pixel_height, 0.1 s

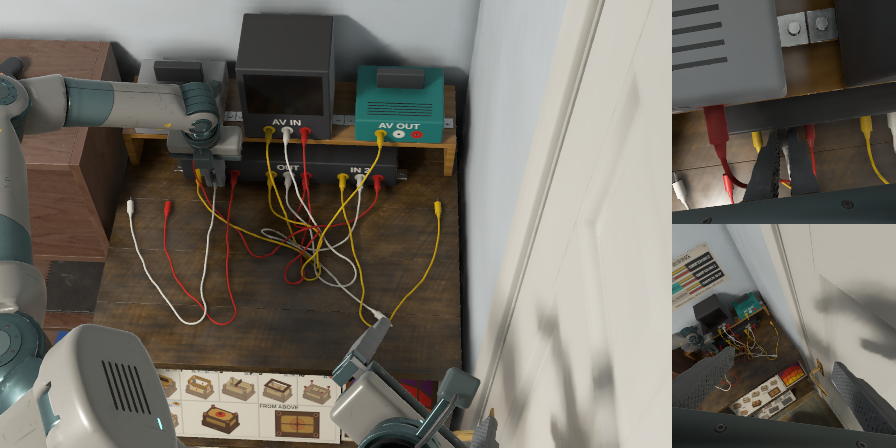R 81 850 388, 22 69 69, 73 36 -58, 128. L -252 1491 1109, 0 99 16, 100 0 -5, 11. Base. Camera 1527, -1 83 56, 100 1 0

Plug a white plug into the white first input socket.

R431379677 L216172035501500500489 B500500500
